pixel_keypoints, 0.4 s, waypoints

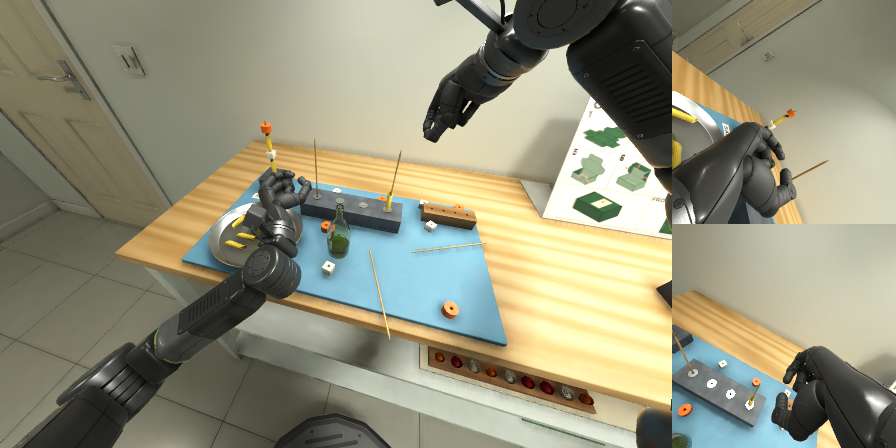R 162 -156 404, -28 65 71, 22 -67 71, 6, tips 18 32 107, 18 62 108, 6 44 74, -10 40 66, -21 39 60. L -78 -105 484, 57 -67 47, 82 40 -41, 5, tips 18 -32 106, 18 -62 108, 7 -44 72, -10 -40 64, -22 -40 57. Base. Head -8 35. Camera 407, 2 -71 -70

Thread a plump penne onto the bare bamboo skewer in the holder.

R635255503588375497588364507t500500500i500500500m500500500r500500500l500500500 L421480489468429487457423493t500501501i500500500m499500502r500500501l501501503 B500500500
